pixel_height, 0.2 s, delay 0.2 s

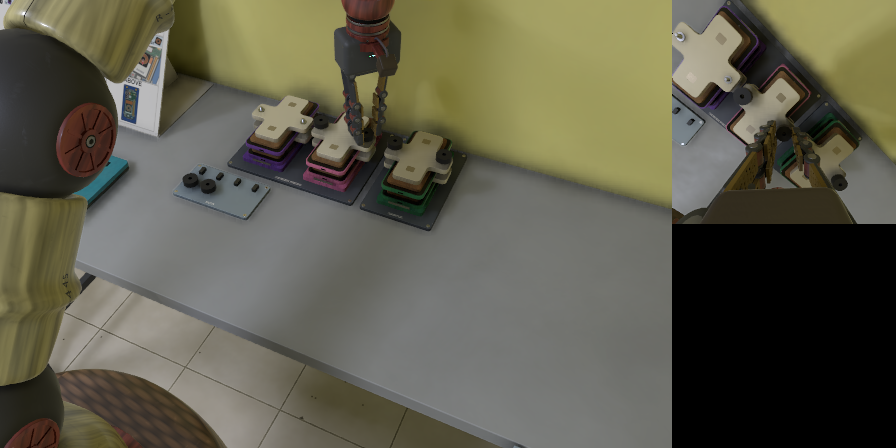R 36 655 832, 0 100 0, 94 0 35, 24. Base. Camera 744, -2 73 68, 100 2 0

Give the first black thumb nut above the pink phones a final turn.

R365125089500506500492 B500500500
